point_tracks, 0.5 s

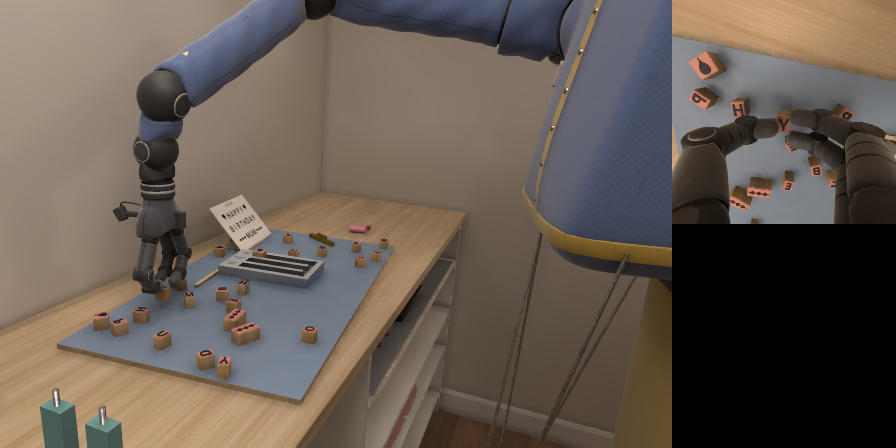R -333 121 975, -5 96 27, 17 -26 95, 11, tips 0 -18 158, 15 15 160, -15 16 160. Base. Camera 455, 5 -96 -28
0: (158.8, 226.1, 0.942)
1: (157.5, 289.1, 0.960)
2: (165.3, 283.1, 0.989)
3: (0.000, -0.018, 0.158)
4: (0.015, 0.015, 0.160)
5: (-0.015, 0.016, 0.160)
base: (0.000, 0.000, 0.000)

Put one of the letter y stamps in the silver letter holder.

0: (199.3, 192.8, 1.006)
1: (196.2, 251.2, 1.031)
2: (204.7, 249.2, 1.045)
3: (0.000, -0.014, 0.156)
4: (0.015, 0.012, 0.159)
5: (-0.015, 0.012, 0.159)
